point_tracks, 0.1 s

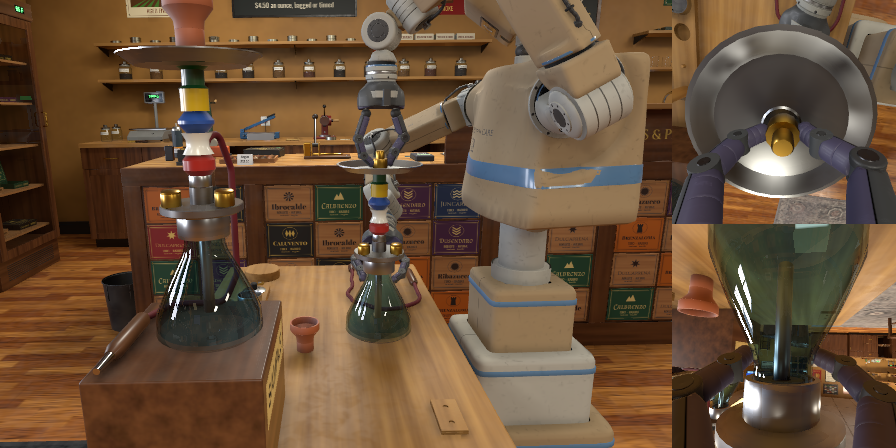R 91 110 1044, -13 65 -75, 99 3 -15, 50, tips 0 -34 146, 0 33 146. L 88 -128 982, 1 98 22, 97 -6 22, 22, tips 0 18 146, 0 -20 147. Base. Camera 462, -1 -97 -22
0: (381.6, 237.0, 1.134)
1: (361.7, 274.5, 1.049)
2: (394.9, 275.9, 1.038)
3: (0.000, -0.034, 0.146)
4: (0.000, 0.033, 0.146)
10: (380.2, 95.5, 0.955)
11: (389.5, 157.8, 0.986)
12: (369.5, 158.5, 0.977)
13: (0.000, 0.018, 0.146)
14: (0.000, -0.020, 0.147)
base: (0.000, 0.000, 0.000)

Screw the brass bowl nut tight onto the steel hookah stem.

0: (382.2, 238.1, 1.133)
1: (366.2, 276.2, 1.048)
2: (392.4, 277.3, 1.040)
3: (0.000, -0.010, 0.139)
4: (0.000, -0.001, 0.134)
10: (380.5, 94.9, 0.954)
11: (386.5, 157.4, 0.983)
12: (373.4, 157.8, 0.978)
13: (0.000, -0.015, 0.126)
14: (0.000, 0.028, 0.113)
base: (0.000, 0.000, 0.001)
